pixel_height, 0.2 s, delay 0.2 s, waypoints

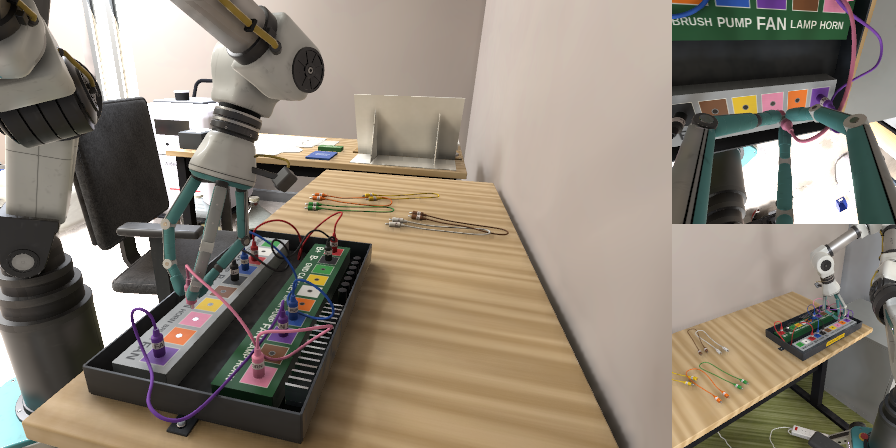R -180 267 448, -26 93 -27, -64 -38 -67, 8, tips 0 -10 198, 9 3 198, -9 6 199. Base. Camera 346, 1 36 93, 100 -2 0

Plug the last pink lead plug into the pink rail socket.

R188295068497498497501t500515494i479490491m521487490 B500500500
